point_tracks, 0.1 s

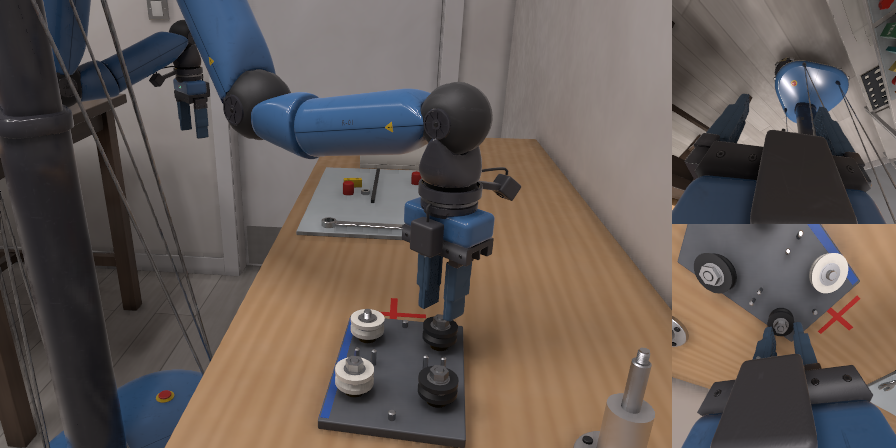R 127 94 698, 0 92 39, -65 -29 70, 28. L -359 -240 1460, 0 92 38, 58 31 -75, 94. Base. Camera 427, 0 -92 -38
0: (447.5, 208.2, 0.652)
1: (456.1, 308.6, 0.681)
2: (425.3, 293.4, 0.715)
10: (188.2, 79.7, 1.414)
11: (202.1, 132.5, 1.418)
12: (184.2, 123.9, 1.503)
base: (0.000, 0.000, 0.000)

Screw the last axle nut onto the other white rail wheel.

0: (437.6, 188.2, 0.687)
1: (448.4, 283.1, 0.720)
2: (415.1, 272.3, 0.747)
10: (188.1, 79.7, 1.414)
11: (202.0, 132.5, 1.418)
12: (184.1, 123.9, 1.503)
